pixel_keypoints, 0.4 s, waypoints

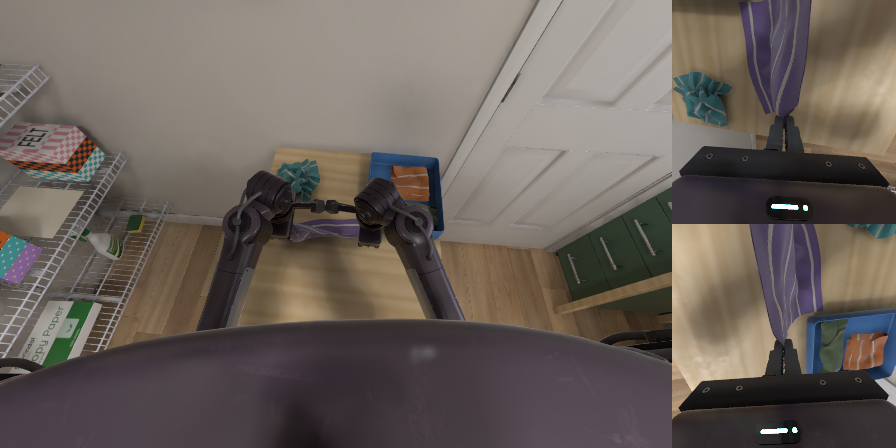R 79 26 691, 2 33 94, 9 -94 33, 2. L -121 10 699, 2 33 94, -10 94 -33, 4. Base. Camera 1555, 0 -49 -87

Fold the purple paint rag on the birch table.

R535480459530510467531502464 L441468459450506464453488468 B500500500
